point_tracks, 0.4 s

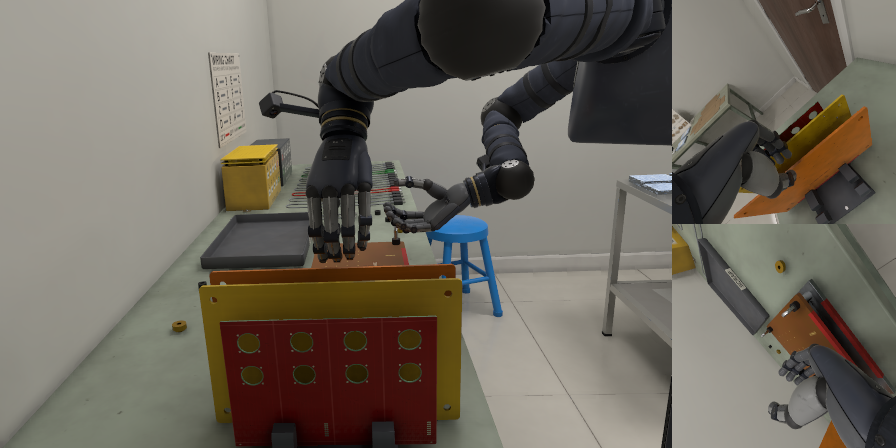R 115 -54 1049, -96 -26 -14, -29 82 49, 40, tips 15 19 125, 21 74 125, 4 74 126, -12 75 122, -28 77 109. L -8 29 676, 5 96 29, 17 -29 94, 17, tips 15 -31 124, 21 -63 125, 4 -62 125, -12 -63 122, -28 -65 109. Base. Camera 448, -5 -96 -29
0: (452.0, 211.3, 1.066)
1: (399.9, 181.6, 1.035)
2: (389.1, 208.0, 1.064)
3: (0.015, 0.019, 0.125)
4: (0.021, 0.074, 0.125)
5: (0.004, 0.074, 0.126)
6: (-0.012, 0.075, 0.122)
7: (-0.028, 0.077, 0.109)
10: (323.3, 150.0, 0.641)
11: (331.4, 241.2, 0.693)
12: (326.2, 251.0, 0.659)
13: (0.015, -0.031, 0.124)
14: (0.021, -0.063, 0.125)
15: (0.004, -0.062, 0.125)
16: (-0.012, -0.063, 0.122)
17: (-0.028, -0.065, 0.109)
base: (0.000, 0.000, 0.000)

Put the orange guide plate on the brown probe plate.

0: (451.3, 220.3, 1.039)
1: (397.7, 190.2, 1.008)
2: (386.8, 217.0, 1.037)
3: (0.015, 0.019, 0.124)
4: (0.021, 0.074, 0.126)
5: (0.004, 0.075, 0.126)
10: (324.2, 175.7, 0.648)
11: (331.9, 264.4, 0.699)
12: (327.3, 274.9, 0.666)
13: (0.015, -0.033, 0.124)
14: (0.021, -0.061, 0.125)
15: (0.004, -0.060, 0.125)
16: (-0.012, -0.061, 0.122)
17: (-0.028, -0.063, 0.109)
